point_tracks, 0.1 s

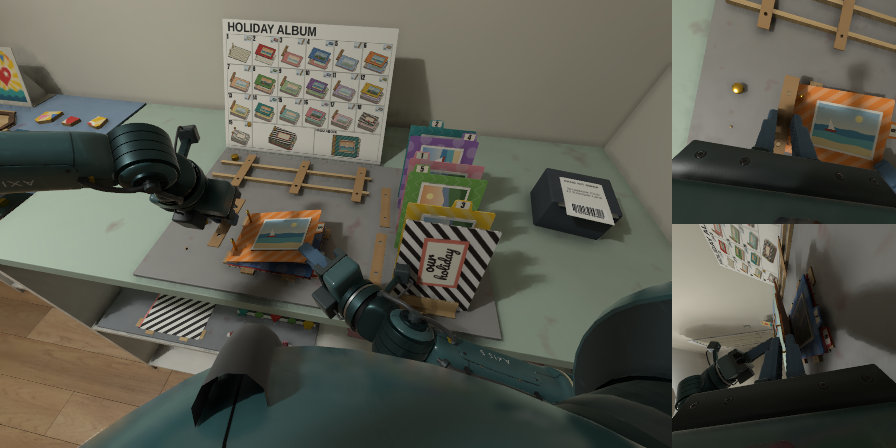R -46 49 495, -61 -45 65, 24 67 70, 7. L -200 -12 530, 7 30 95, 98 14 -12, 20. Base. Head -14 49. Camera 470, 0 -66 -75
0: (354.3, 296.3, 0.417)
1: (305.0, 247.5, 0.486)
2: (309.8, 257.2, 0.504)
10: (187.1, 189.5, 0.416)
11: (234.2, 218.0, 0.528)
12: (213.6, 215.0, 0.533)
base: (0.000, 0.000, 0.000)
head: (-0.248, 0.849)

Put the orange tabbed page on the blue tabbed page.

0: (353.5, 295.7, 0.417)
1: (302.6, 243.8, 0.480)
2: (311.3, 260.5, 0.512)
10: (199.5, 190.7, 0.416)
11: (238.9, 218.1, 0.530)
12: (228.5, 216.6, 0.532)
head: (-0.246, 0.847)
